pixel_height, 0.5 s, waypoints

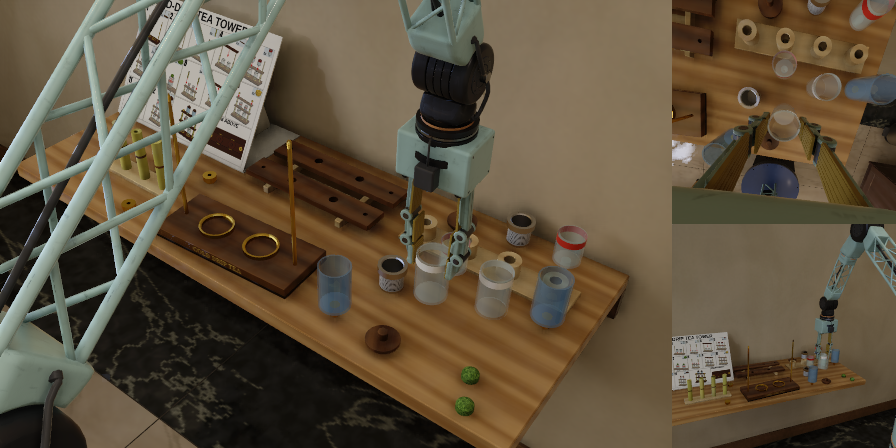R 157 815 930, 1 100 1, 82 0 -57, 56. Base. Camera 957, 0 63 78, 100 0 0

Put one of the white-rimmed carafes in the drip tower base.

R407173266499500500491 B500500500
